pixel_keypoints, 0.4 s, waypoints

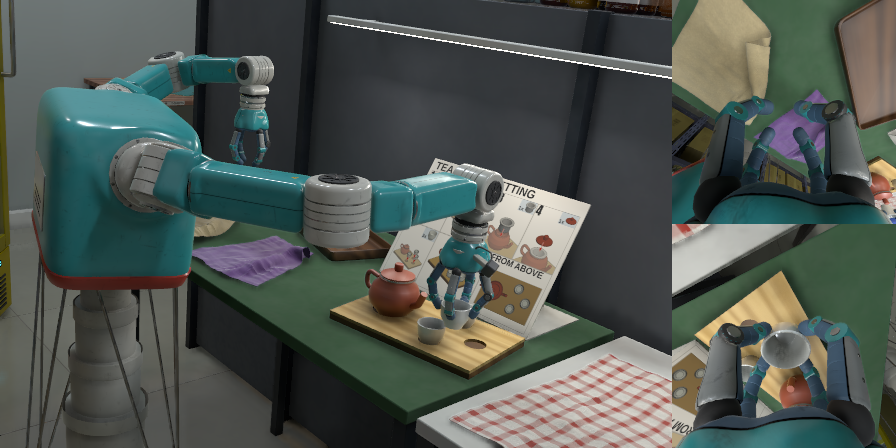R 208 143 1355, -9 95 30, -88 -22 43, 46, tips 0 -27 124, 29 0 123, 0 32 123, -29 0 123. L -209 -155 1908, -9 95 30, 76 -13 64, 34, tips 0 24 123, 24 0 123, 0 -24 123, -24 0 123. Base. Camera 628, 9 -95 -30

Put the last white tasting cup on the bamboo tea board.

R655511529659612530631601525t500511496i487500495m500484495r513500495 L416329500421402499405404501t500500500i500500500m500500500r500500500 B500500500
